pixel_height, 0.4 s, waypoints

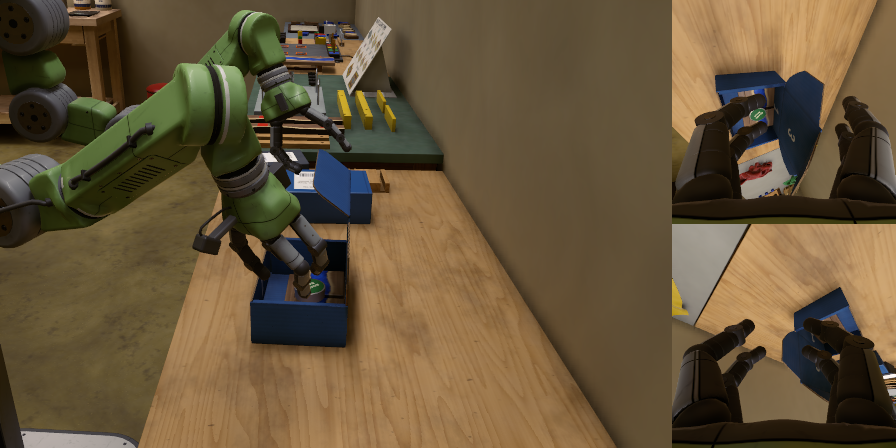R -46 379 681, 30 90 31, -77 4 64, 54, tips 18 -40 147, 18 30 147, -18 30 147, -18 -31 147. L -35 376 1101, 43 87 -22, 90 -43 6, 86, tips 18 74 147, 18 -29 147, -18 -28 147, -18 74 146. Base. Camera 603, 2 42 91, 100 -4 0

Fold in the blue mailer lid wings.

R338235236497442503477t500514500i500491499m500491499r500510499 L341155238487510536479t500481500i500505500m500505500r500488501 B500500500
